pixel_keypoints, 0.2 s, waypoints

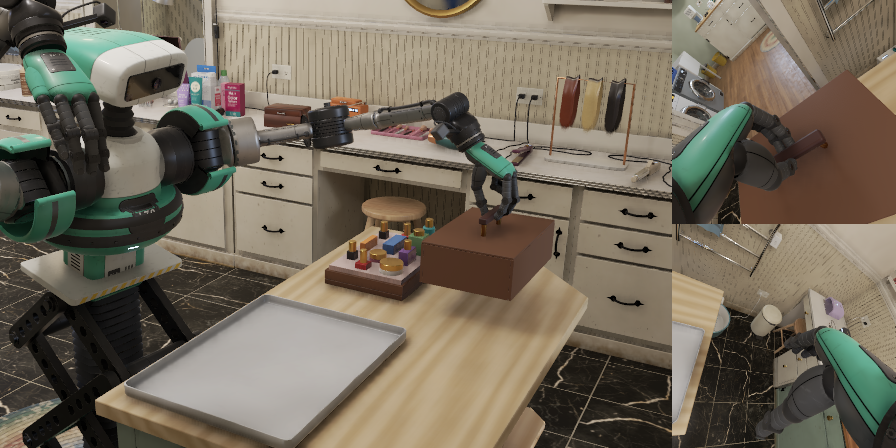R -335 -92 1060, -1 95 32, 63 26 -73, 96, tips 15 -12 123, 21 106 124, 4 106 125, -13 107 122, -28 104 102. L 311 -25 1608, 0 95 32, -88 -16 45, 12, tips 15 -34 124, 24 -61 125, 7 -61 125, -10 -42 56, -22 -41 51. Base. Camera 691, 1 -95 -32

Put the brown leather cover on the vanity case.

R238258501228383500264407501 L623342520615428517624430521t504469486i497514495m498516492r500500500l500500500 B500500500
